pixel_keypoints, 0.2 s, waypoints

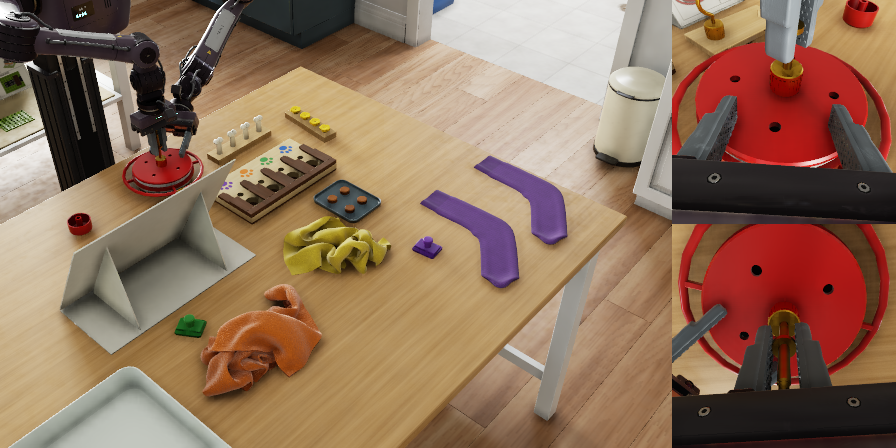R -464 -198 2131, 0 77 64, -68 47 -56, 17. L -455 -198 2193, -17 87 -46, -98 -11 14, 72. Base. Camera 2112, 0 -77 -64

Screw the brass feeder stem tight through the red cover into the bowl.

R318328500328386496320387504 L344340503317392505349397505 B500500500
